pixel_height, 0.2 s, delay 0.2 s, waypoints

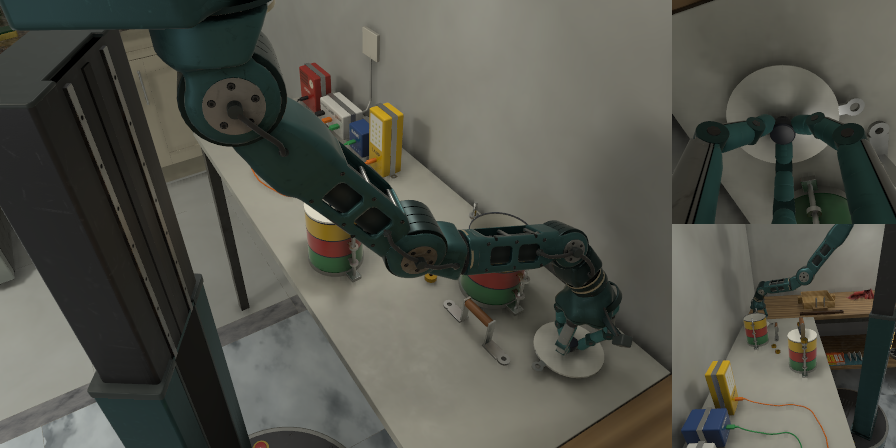R 403 823 593, 0 100 0, -96 0 27, 18, tips 0 -19 152, 15 8 152, -14 8 152. Base. Camera 860, -2 66 75, 100 4 0

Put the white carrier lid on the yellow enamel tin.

R563329072507548512485t500523488i471484479m529484479
